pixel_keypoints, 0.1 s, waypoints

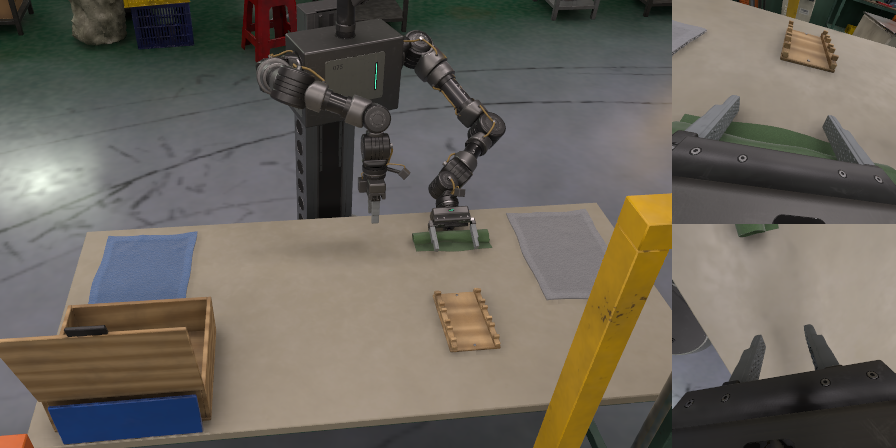R 107 -29 1853, 0 87 48, 11 48 -87, 51. L 353 63 1893, 10 87 -48, -99 6 -9, 109. Base. Camera 1259, 1 -78 -63

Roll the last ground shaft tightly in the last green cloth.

R537427500534475500538493500 L611479501597534501639529501 B499500501
